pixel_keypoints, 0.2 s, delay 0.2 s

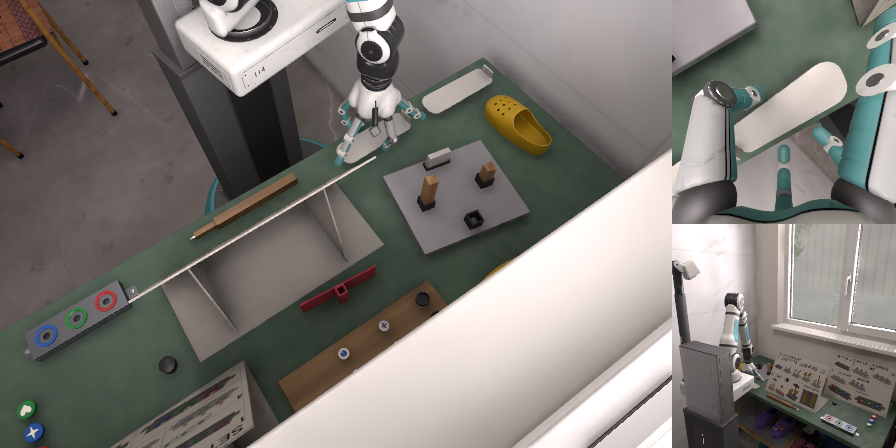R 80 -207 1023, 1 47 88, -55 -73 40, 79, tips 0 -48 147, 113 -37 129, 28 39 147, -28 38 146, -110 -36 132. Camera 867, -5 -45 -89

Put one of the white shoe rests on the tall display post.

R538312519547389518523349515t500500500i500500500m499500500r500500500l496499496
